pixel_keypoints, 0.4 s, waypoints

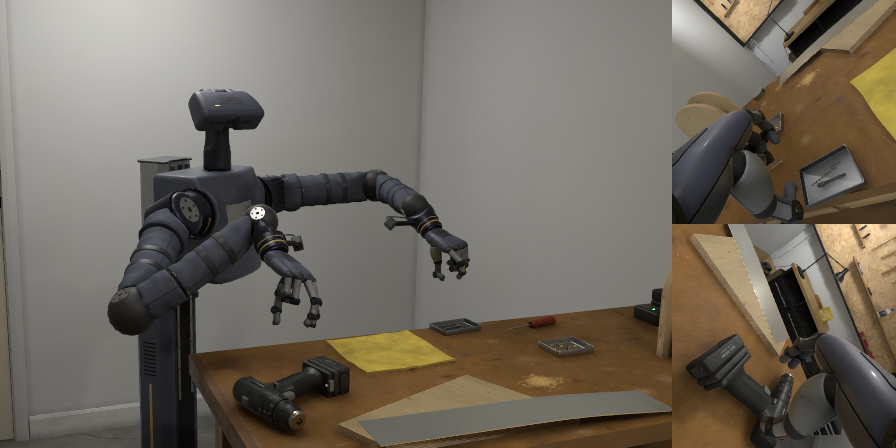R -83 186 1584, -10 98 -18, 79 -4 -62, 70, tips 15 4 124, 23 89 125, 7 90 125, -10 40 66, -21 39 60. L 284 140 2002, 20 98 0, -52 10 85, 32, tips 16 -14 108, 16 -79 109, 6 -44 74, -10 -40 66, -22 -39 59. Camera 612, 2 -98 -18

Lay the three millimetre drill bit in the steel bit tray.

R463547501439635502476639500t500499500i501500500r500500500l499500500 L604509500605581502620580499t500501500i500500500m500500500r500500500l500500500
